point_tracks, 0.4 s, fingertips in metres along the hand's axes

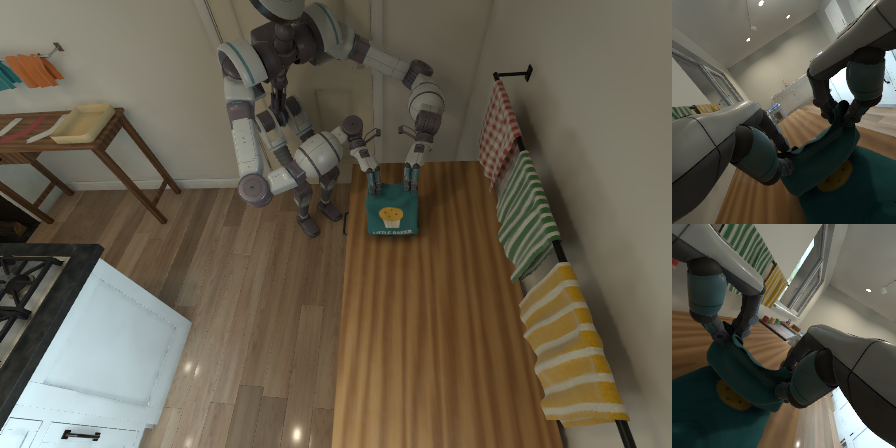R 149 -132 1255, 21 87 44, 15 42 -90, 3, tips 20 45 153, 30 68 154, 5 69 155. L 282 -141 1233, -4 89 46, 32 -43 85, 2, tips 23 -44 153, 30 -67 154, 5 -66 153. Base. Camera 1886, -12 -58 -81
0: (368.4, 159.2, 1.202)
1: (372.8, 187.9, 1.266)
2: (374.3, 189.8, 1.245)
3 thumb: (0.020, 0.045, 0.153)
4 index: (0.030, 0.068, 0.154)
5 middle: (0.005, 0.069, 0.155)
10: (413.7, 154.8, 1.178)
11: (409.4, 184.9, 1.242)
12: (408.6, 186.8, 1.224)
13 thumb: (0.023, -0.044, 0.153)
14 index: (0.030, -0.067, 0.154)
15 middle: (0.005, -0.066, 0.153)
base: (0.000, 0.000, 0.000)

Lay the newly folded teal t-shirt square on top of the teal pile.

0: (368.0, 158.8, 1.220)
1: (372.8, 187.6, 1.278)
2: (374.0, 189.1, 1.260)
3 thumb: (0.023, 0.064, 0.147)
4 index: (0.029, 0.057, 0.150)
5 middle: (0.006, 0.062, 0.151)
10: (413.5, 154.4, 1.196)
11: (409.1, 184.6, 1.256)
12: (408.5, 186.1, 1.239)
13 thumb: (0.023, -0.061, 0.147)
14 index: (0.029, -0.055, 0.150)
15 middle: (0.006, -0.063, 0.152)
